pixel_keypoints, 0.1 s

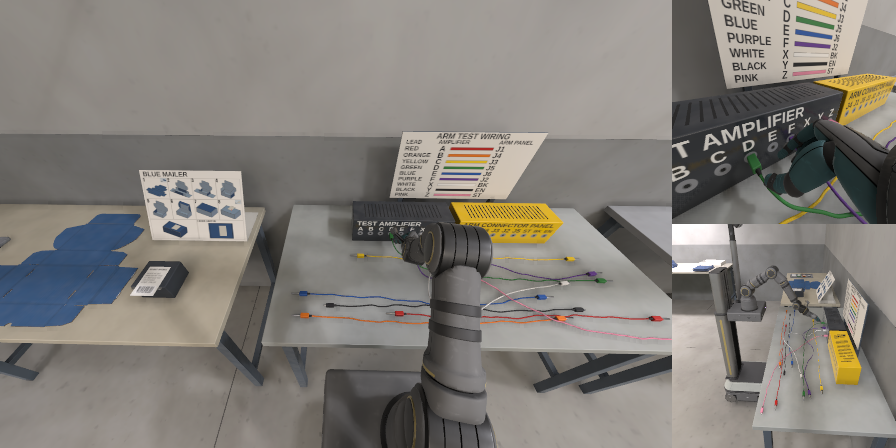R 245 58 910, -38 13 92, 83 -40 40, 14, tips 12 20 105, 13 58 106, 5 36 62. Base. Camera 761, 0 -71 -70

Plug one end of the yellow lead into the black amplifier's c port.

R580517512552527497558520502t499500500i500499500m500500500
